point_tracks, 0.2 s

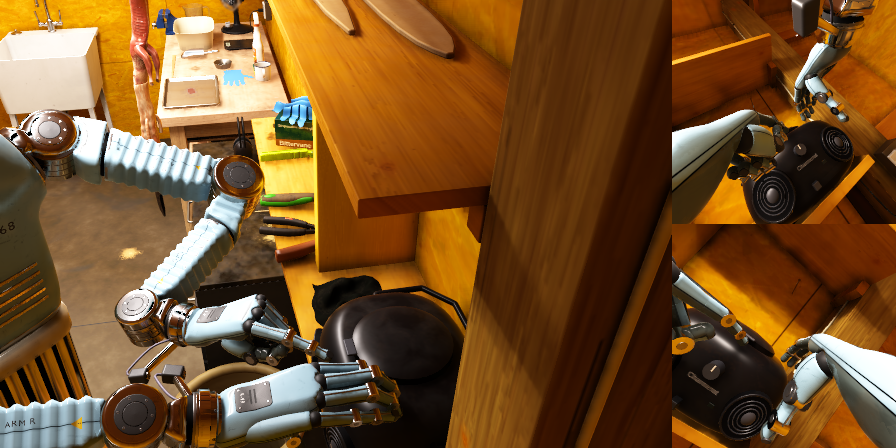R 7 240 730, 49 66 58, 85 -52 -13, 108, tips 16 23 126, 25 155 127, 7 155 127, -11 156 122, -28 156 103. L -65 202 851, 68 69 24, -68 48 55, 0, tips 34 -119 85, 32 -166 128, 6 -63 69, -9 -58 63, -22 -57 57. Camera 740, 0 -83 -56
0: (289.3, 367.7, 0.661)
1: (297.4, 442.2, 0.738)
2: (385.5, 393.0, 0.722)
3: (0.016, 0.023, 0.126)
4: (0.025, 0.155, 0.127)
5: (0.007, 0.155, 0.127)
6: (-0.011, 0.156, 0.122)
7: (-0.028, 0.156, 0.103)
10: (228.8, 308.6, 0.822)
11: (285.2, 365.7, 0.856)
12: (294.0, 360.8, 0.845)
13: (0.034, -0.119, 0.085)
14: (0.032, -0.166, 0.128)
15: (0.006, -0.063, 0.069)
16: (-0.009, -0.058, 0.063)
17: (-0.022, -0.057, 0.057)

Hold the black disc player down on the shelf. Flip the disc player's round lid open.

0: (289.2, 367.2, 0.661)
1: (297.5, 441.8, 0.738)
2: (385.6, 392.6, 0.722)
10: (228.5, 308.7, 0.822)
11: (284.8, 365.9, 0.856)
12: (293.7, 360.9, 0.845)
15: (0.006, -0.062, 0.069)
16: (-0.010, -0.058, 0.064)
17: (-0.021, -0.057, 0.057)
